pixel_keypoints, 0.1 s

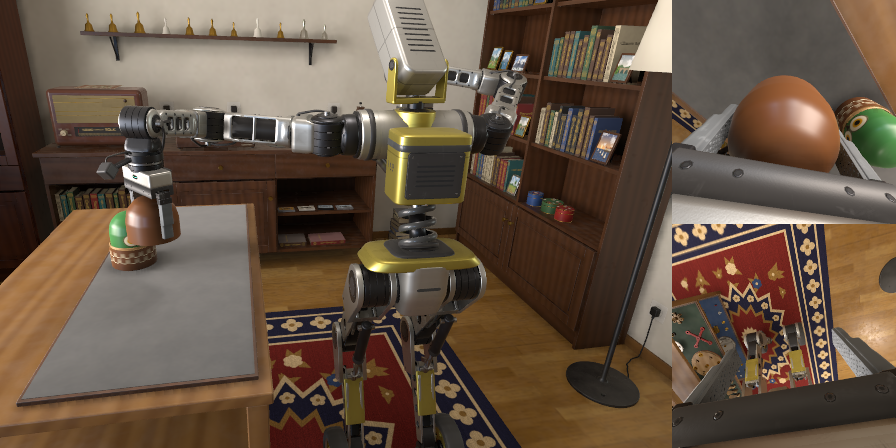R 255 -297 1509, -3 93 36, 98 -4 19, 110. L -378 2 932, -3 93 36, -75 -26 61, 102. Camera 519, 3 -93 -36

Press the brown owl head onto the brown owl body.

R578312500 L303396520299471515323490524
